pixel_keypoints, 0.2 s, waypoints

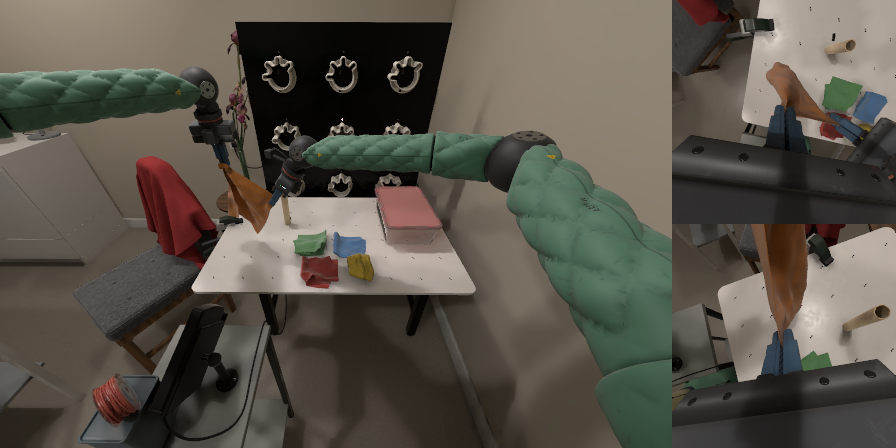R -206 -75 799, -57 61 55, 11 -60 79, 2. L -344 -190 751, 0 74 67, 100 -3 3, 2. Base. Head 2 36. Camera 637, 0 -80 -60

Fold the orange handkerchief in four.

R452418499437462506438459497 L374350513392408514382409507 B500500500 E500500
